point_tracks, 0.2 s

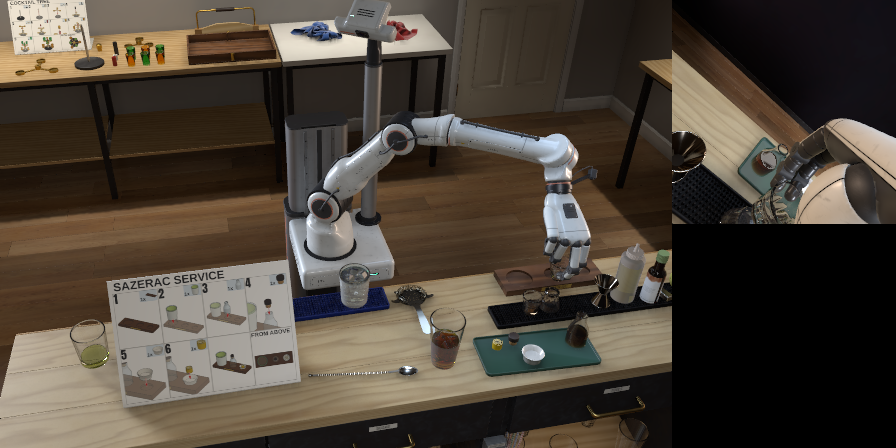R 585 108 1828, -10 81 58, 22 59 -78, 39, tips 22 34 176, 34 94 178, 8 94 178, -15 61 79, -31 60 72. Base. Camera 1305, 0 -82 -58
0: (573.1, 227.4, 1.758)
1: (554.1, 257.3, 1.851)
2: (564.8, 271.7, 1.805)
3: (0.022, 0.034, 0.176)
4: (0.034, 0.094, 0.178)
5: (0.008, 0.094, 0.178)
6: (-0.015, 0.061, 0.079)
7: (-0.031, 0.060, 0.072)
base: (0.000, 0.000, 0.000)

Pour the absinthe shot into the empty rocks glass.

0: (589.8, 235.1, 1.781)
1: (571.0, 267.2, 1.865)
2: (580.6, 277.5, 1.830)
3: (0.023, 0.049, 0.173)
4: (0.032, 0.087, 0.176)
5: (0.009, 0.087, 0.175)
7: (-0.031, 0.059, 0.073)
